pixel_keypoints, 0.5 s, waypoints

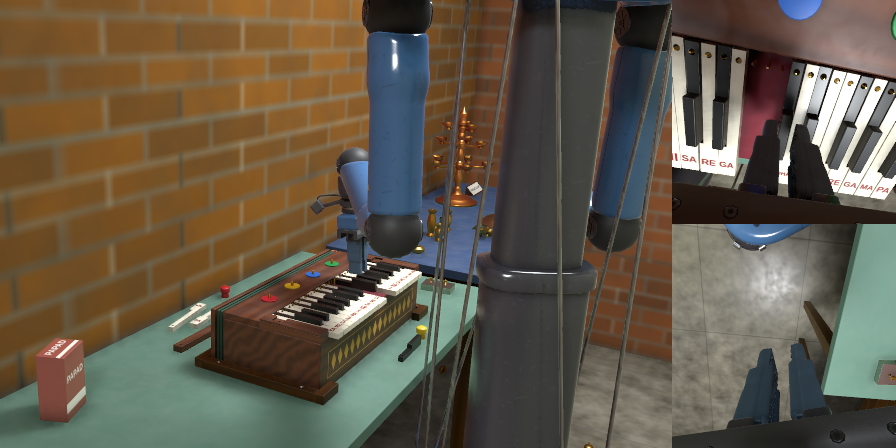R 442 55 1700, -4 96 27, -98 -9 19, 15. L 48 93 1607, 4 97 23, 46 -22 86, 14. Base. Camera 677, 4 -96 -27

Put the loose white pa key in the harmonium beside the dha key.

R696458500 L497469508500544512496553505 B500500500
